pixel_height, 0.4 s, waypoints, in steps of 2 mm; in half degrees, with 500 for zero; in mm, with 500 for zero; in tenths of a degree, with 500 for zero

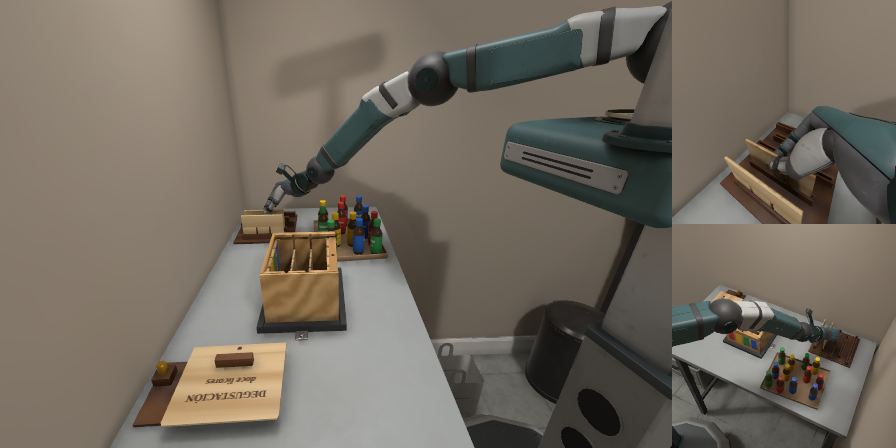R -218 371 907, -64 75 -18, -27 0 96, 0, tips 15 36 125, 16 52 126, 7 44 73. Base. Camera 1254, 0 42 91, 100 1 0

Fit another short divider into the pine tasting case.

R264198460t500505499i501497500m500500498 B500500500
